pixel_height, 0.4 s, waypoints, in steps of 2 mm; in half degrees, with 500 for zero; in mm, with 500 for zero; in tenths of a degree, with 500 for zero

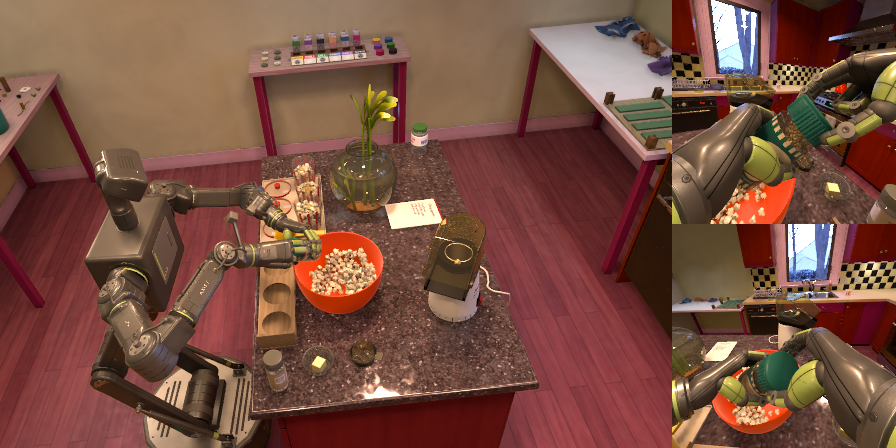R -194 1029 1058, 30 71 64, 95 -25 -17, 57, tips 15 10 124, 24 82 125, 6 82 125, -10 43 56, -22 41 51. L -170 1091 1085, 22 60 -77, -91 41 5, 41, tips 15 -17 123, 20 -75 125, 4 -71 126, -13 -74 122, -28 -82 109. Base. Camera 2267, -5 66 75, 100 7 0

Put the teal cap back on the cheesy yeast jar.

R292248619504509508485t503533493i499485498m500483496r499500500l500500500 L303257588499497499485t502475495i500517498m501508497r500504499l500501500 B500500500
